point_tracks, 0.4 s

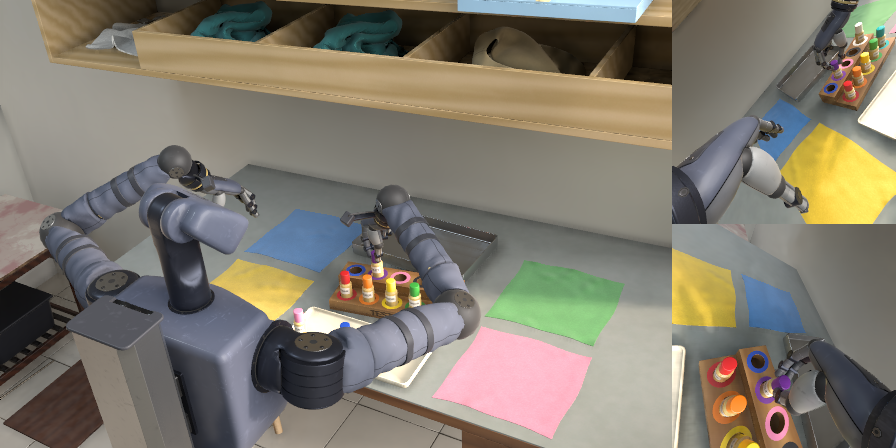R 93 72 1822, 10 85 52, -32 -46 82, 15, tips 14 32 124, 24 60 125, 6 63 125, -10 43 56, -22 42 51. L -242 -5 1805, 10 85 52, -77 39 -50, 96, tips 15 12 123, 21 -106 124, 4 -106 125, -13 -107 122, -28 -104 102. Base. Camera 1128, -10 -85 -52
0: (370.4, 210.1, 1.760)
1: (376.7, 256.8, 1.808)
2: (371.4, 249.7, 1.836)
3: (0.014, 0.032, 0.124)
4: (0.024, 0.060, 0.125)
5: (0.006, 0.063, 0.125)
6: (-0.010, 0.043, 0.056)
7: (-0.022, 0.042, 0.051)
10: (224.0, 176.0, 1.744)
11: (211.9, 230.4, 1.777)
12: (253.0, 211.3, 1.834)
13: (0.015, 0.012, 0.123)
14: (0.021, -0.106, 0.124)
15: (0.004, -0.106, 0.125)
16: (-0.013, -0.107, 0.122)
17: (-0.028, -0.104, 0.102)
base: (0.000, 0.000, 0.000)

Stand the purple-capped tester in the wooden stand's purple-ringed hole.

0: (370.4, 210.3, 1.760)
1: (376.8, 257.2, 1.807)
2: (371.1, 249.6, 1.838)
3: (0.014, 0.030, 0.124)
4: (0.024, 0.062, 0.125)
5: (0.006, 0.065, 0.125)
7: (-0.021, 0.042, 0.051)
10: (224.1, 176.0, 1.744)
11: (211.9, 230.3, 1.776)
12: (253.1, 211.3, 1.834)
